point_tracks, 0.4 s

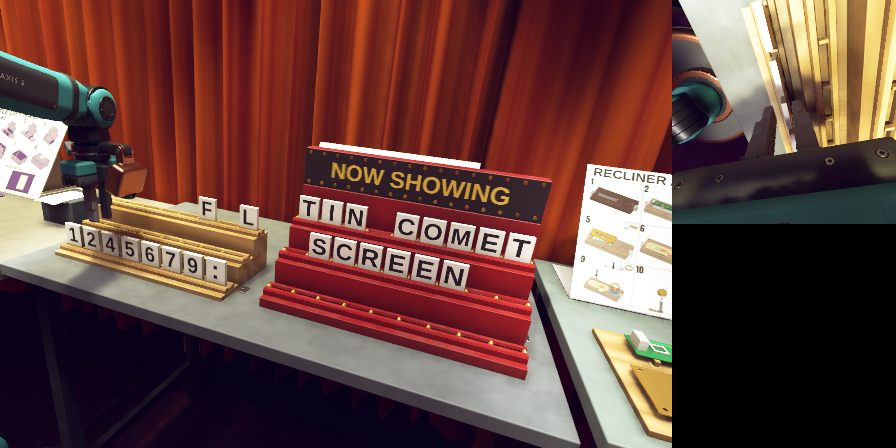R -511 -21 822, -8 95 32, 33 -28 90, 20. Camera 400, 9 -94 -32
0: (92.2, 158.1, 0.784)
1: (90.9, 215.9, 0.804)
2: (107.3, 211.2, 0.840)

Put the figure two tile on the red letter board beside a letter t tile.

0: (83.9, 175.7, 0.803)
1: (82.3, 231.7, 0.823)
2: (98.6, 226.4, 0.859)
